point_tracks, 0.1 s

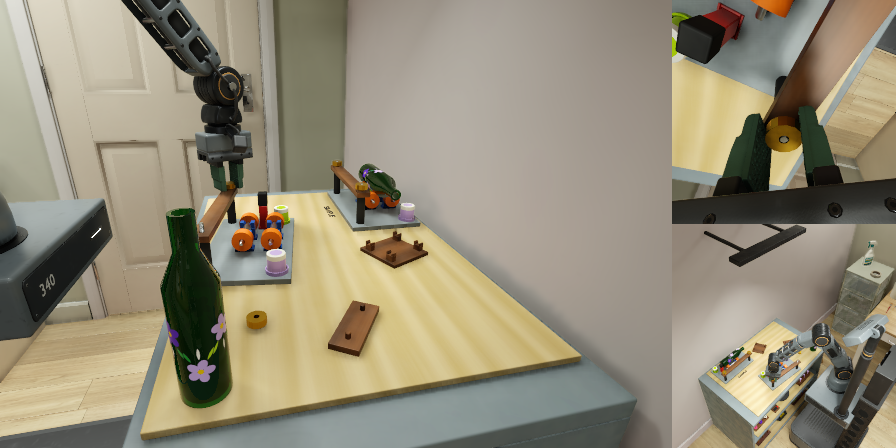R -224 -86 767, -1 93 37, -74 24 -63, 26. Base. Camera 317, 1 -93 -37
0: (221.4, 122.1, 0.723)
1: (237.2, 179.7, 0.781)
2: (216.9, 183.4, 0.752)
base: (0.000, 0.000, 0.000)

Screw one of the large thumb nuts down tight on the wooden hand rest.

0: (221.9, 121.6, 0.722)
1: (237.4, 180.6, 0.771)
2: (217.8, 181.6, 0.762)
